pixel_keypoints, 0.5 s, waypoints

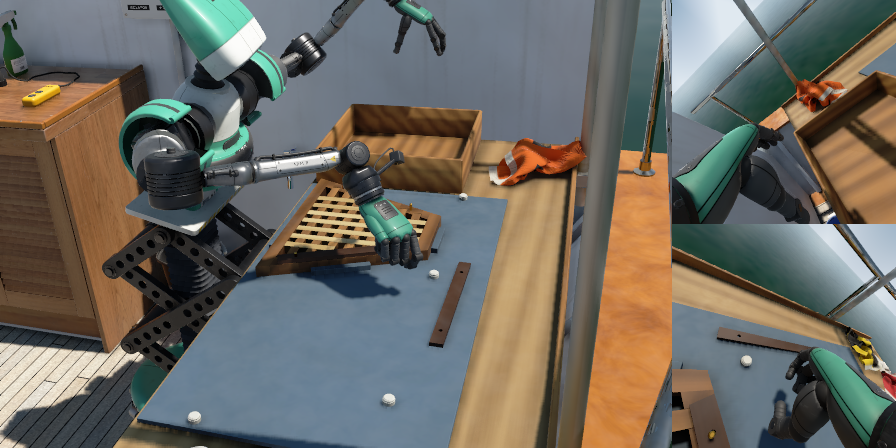R 117 77 1452, 5 87 49, 64 35 -68, 20, tips 17 22 107, 17 71 108, 7 43 74, -10 40 66, -22 39 59. L 219 -464 2027, 5 88 48, -95 -11 30, 96, tips 15 12 123, 21 -106 124, 4 -106 125, -12 -107 122, -28 -104 102. Base. Camera 1677, -6 -88 -48

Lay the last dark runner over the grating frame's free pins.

R614511455603594452624598462t500500500i500500500m500500500r500500500l500500500 L580172500 B500500500
